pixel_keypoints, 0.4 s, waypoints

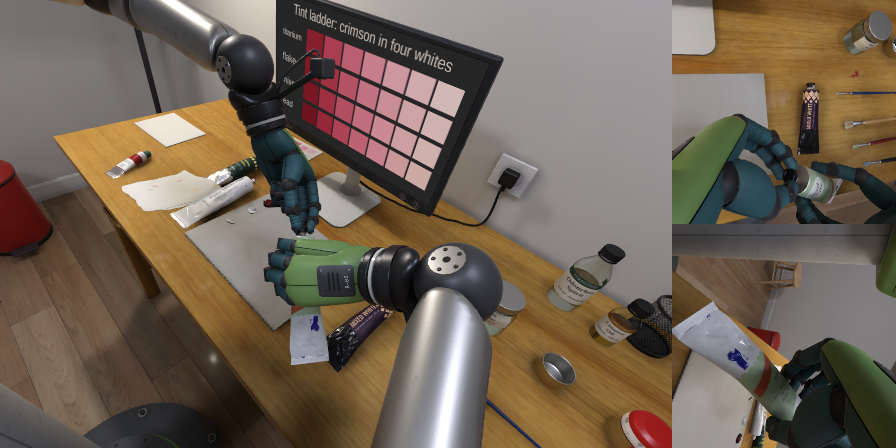R -43 66 441, -26 -7 96, -96 11 -25, 31, tips 14 25 124, 21 71 125, 4 70 125, -12 67 122, -28 69 109. L -52 -1 455, 9 96 -25, -35 -21 -91, 7, tips 14 -37 124, 24 -60 125, 6 -58 125, -10 -43 56, -22 -42 51. Camera 520, 13 -72 -68

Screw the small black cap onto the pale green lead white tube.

R488604498481565494456571503t499516496i500491498m499495498r500497499l500500500 L454389500454499515467500481t503486495i498509497m500506497r500500500l501501501
